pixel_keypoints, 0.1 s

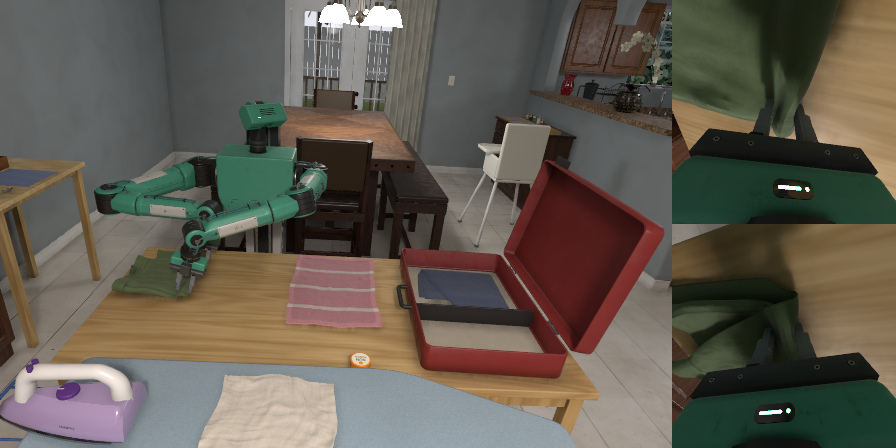R -509 140 1622, -25 89 39, 97 23 11, 31. L -511 214 1451, -29 88 39, 96 27 11, 30. Base. Camera 1633, 6 -91 -41

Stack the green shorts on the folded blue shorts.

R369513500359553501369556500 L354549500354596500343591500 B500500500
